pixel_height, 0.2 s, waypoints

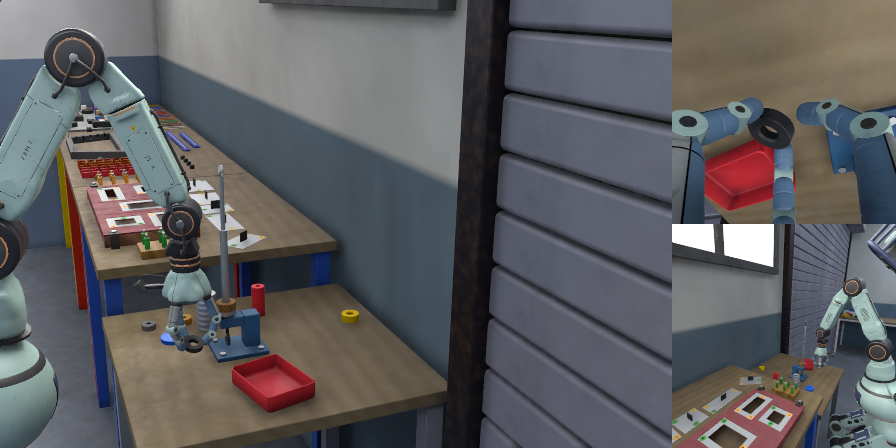R -292 666 1390, 1 100 -2, 40 2 92, 36, tips 0 -28 147, 18 10 145, -26 15 147. Base. Camera 753, 0 29 96, 100 0 0

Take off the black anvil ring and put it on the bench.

R189357045502500501485t500505498i501500500m506492498 B500500500
